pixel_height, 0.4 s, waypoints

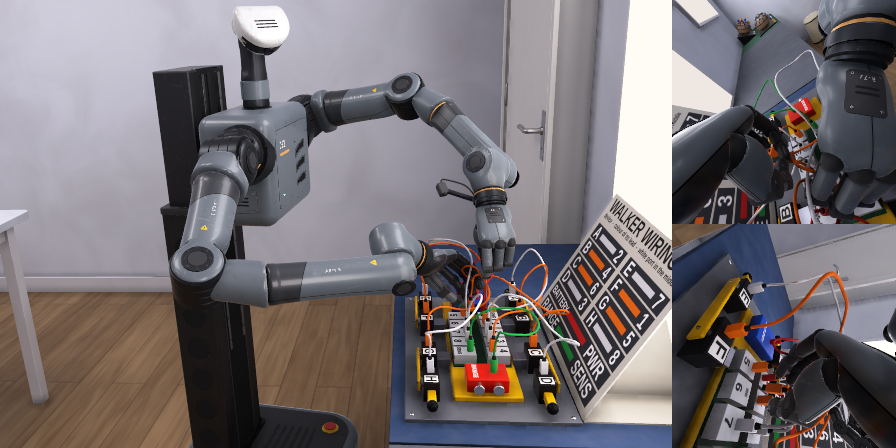R 231 527 1152, 63 76 -14, 37 -14 92, 27, tips 17 25 124, 25 69 125, 6 70 125, -14 68 121. L 273 475 1134, 0 100 0, -3 0 100, 0, tips 17 -41 108, 24 -51 110, 6 -45 63, -14 -42 56. Base. Camera 623, -1 30 95, 100 5 0

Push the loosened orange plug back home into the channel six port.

R466301088505498499501t500500500i500500500m500501500r500499499 L487275147500500500500t502488493i499512491m500500500r500500501 B500500500
